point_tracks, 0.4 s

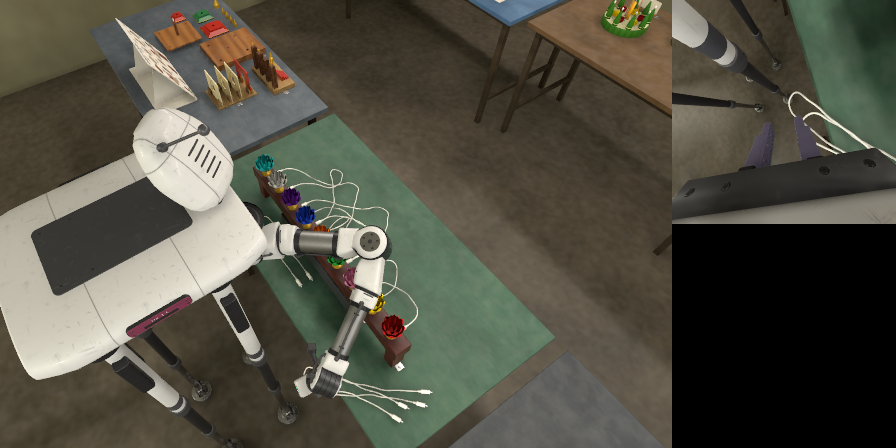R -81 452 1345, -25 27 93, 87 -36 34, 29. Base. Camera 2248, -2 -57 -82
0: (316.2, 378.9, 1.233)
1: (299.9, 381.0, 1.336)
2: (314.8, 373.1, 1.353)
base: (0.000, 0.000, 0.000)

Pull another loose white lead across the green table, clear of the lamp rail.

0: (311.3, 383.7, 1.258)
1: (299.2, 385.2, 1.366)
2: (313.8, 377.0, 1.379)
